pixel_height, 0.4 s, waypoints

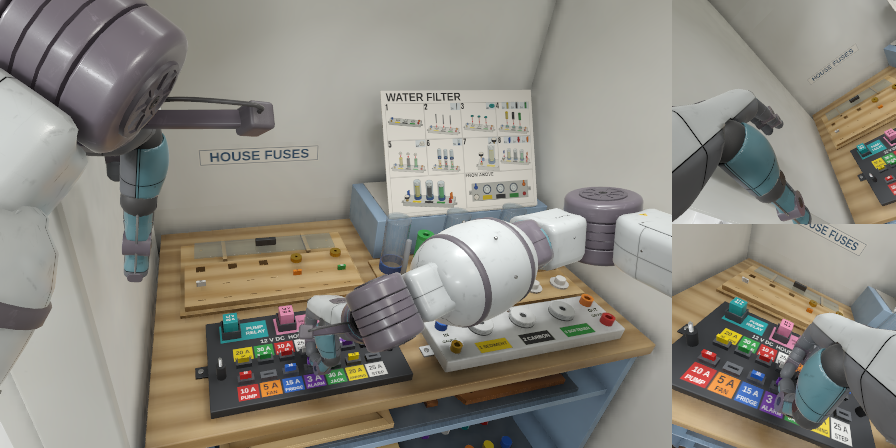R 4 606 547, -17 98 0, -24 -4 97, 0, tips 24 47 134, 27 66 136, 9 56 79. L -191 240 400, -19 96 18, 34 24 -91, 119, tips 22 14 152, 30 -130 154, 6 -130 154. Base. Camera 650, 4 52 85, 100 -7 0

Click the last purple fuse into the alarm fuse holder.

R312362032500500500500t503515492i503485491m500500501 L132209410 B499500500
